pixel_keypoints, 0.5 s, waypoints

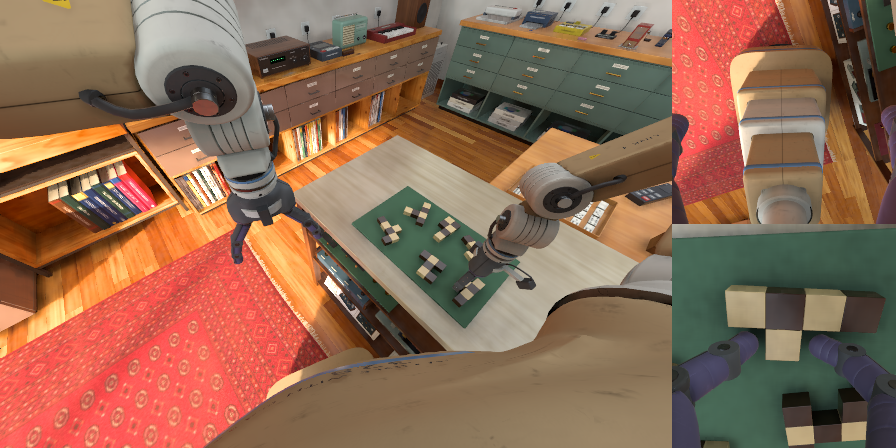R 336 147 581, 1 61 79, -83 45 -34, 34, tips 0 -26 146, 0 25 146. L -105 38 411, 1 62 79, 93 -29 21, 126, tips 0 75 146, 0 -74 147. Base. Camera 582, -1 -61 -79

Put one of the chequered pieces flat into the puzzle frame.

R652550502633576499622590504t500504500i500496500 L425461500480512500402549500 B500500500
